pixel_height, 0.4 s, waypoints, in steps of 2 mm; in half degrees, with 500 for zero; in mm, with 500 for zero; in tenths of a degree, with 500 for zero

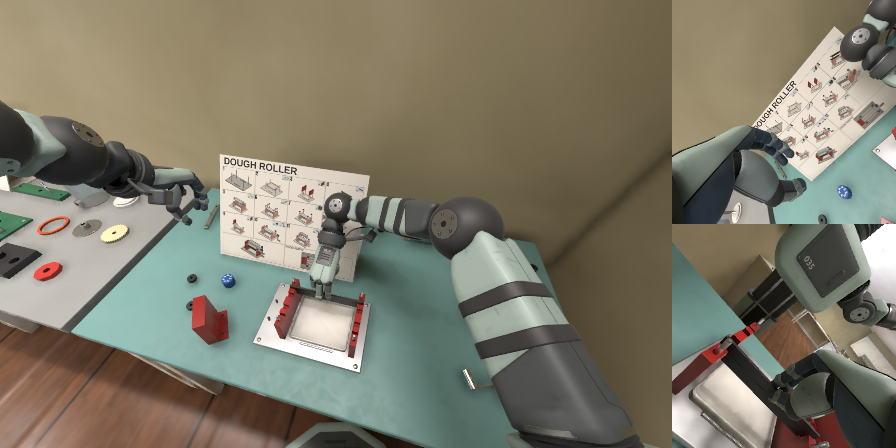R -22 524 285, -8 98 -20, -30 -22 -93, 0, tips 12 34 103, 21 43 106, 5 44 106, -8 36 46. L -261 309 333, 0 100 1, -16 1 -99, 27, tips 12 -20 104, 20 -59 105, 5 -59 106, -8 -34 55. Base. Camera 1480, 0 72 70, 100 0 0

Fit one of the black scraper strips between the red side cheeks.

R325294473500499501500t506535476i493478488m498478485r500499501 L193211586500500500501t500501500m500499499r500500499 B500500500
